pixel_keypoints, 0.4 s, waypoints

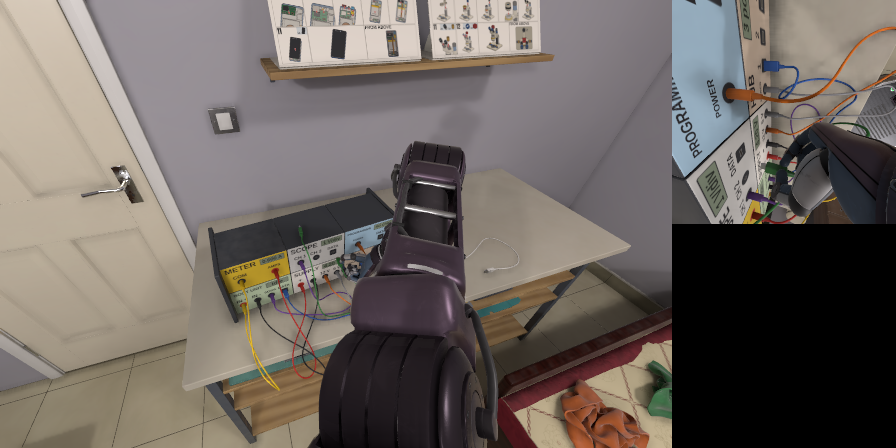R 8 111 747, -97 -7 25, 9 82 57, 0, tips 14 30 91, 16 46 92, 5 38 53, -9 35 47, -18 35 43. Base. Head -66 39. Camera 1504, 0 -78 -63

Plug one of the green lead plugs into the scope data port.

R543566525500552522500560521t504520487i504482486m500500500r500500500l500500500 B500500500
